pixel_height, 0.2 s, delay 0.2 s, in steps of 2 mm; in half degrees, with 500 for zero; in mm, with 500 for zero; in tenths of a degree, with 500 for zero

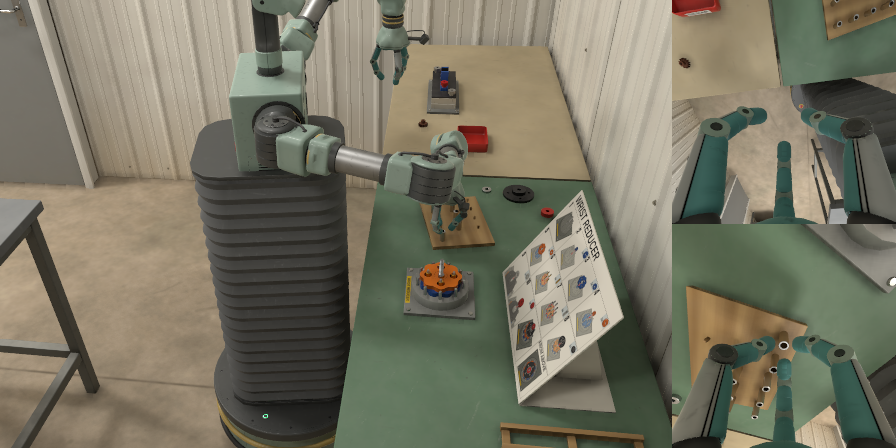R 252 1041 1415, 0 100 0, -99 0 13, 24, tips 0 -20 147, 17 10 147, -17 10 147. L 137 769 1788, 0 100 0, 25 0 -97, 45, tips 0 31 147, 27 -15 147, -27 -15 147. Base. Camera 1965, -2 59 81, 100 4 0

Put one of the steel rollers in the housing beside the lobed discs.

R442229454500499500488t500506500i495497500m505497500 L391075598500500500499t500500500i500500500m500501500 B500500500
